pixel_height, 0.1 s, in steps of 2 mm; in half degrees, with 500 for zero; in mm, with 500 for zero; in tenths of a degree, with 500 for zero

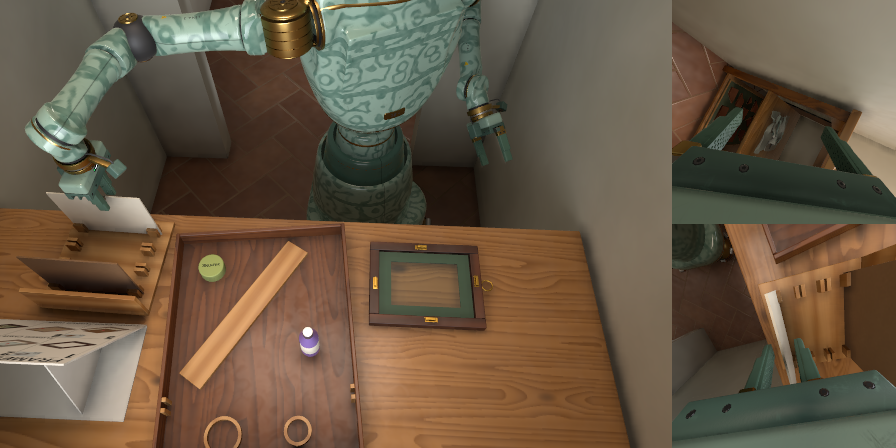R -486 840 563, -1 100 -1, -8 -1 -100, 29. L 442 1095 860, 34 57 -75, 24 -82 -52, 110. Base. Camera 1800, -1 86 51, 100 1 0

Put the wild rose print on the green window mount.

R107199475501500500500 L494158352 B500500500
